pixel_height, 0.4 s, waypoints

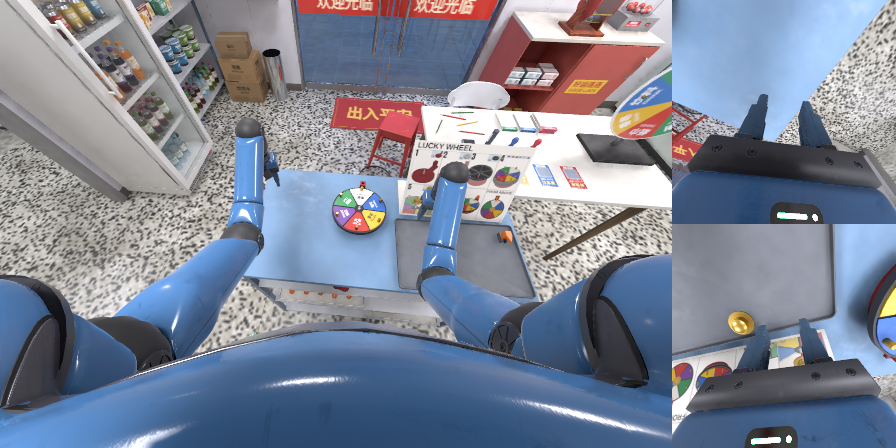R 339 709 444, 0 100 0, -99 0 16, 43. L -244 645 547, 0 100 0, -97 0 -26, 44. Base. Camera 809, 0 87 50, 100 0 0

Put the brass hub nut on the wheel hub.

R447217088500484499500 L269182164 B500500500
